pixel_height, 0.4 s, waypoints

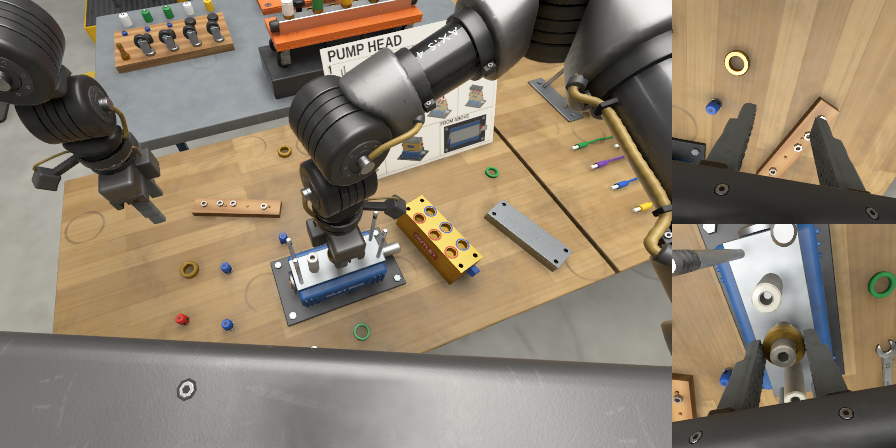R 2 509 235, 0 100 1, 34 1 -94, 35. L -323 471 310, 0 100 0, -34 0 94, 49. Base. Head 3 60. Camera 621, 0 87 50, 100 0 0

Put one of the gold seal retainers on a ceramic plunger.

R336253100500500500465 L155203150 B500500500
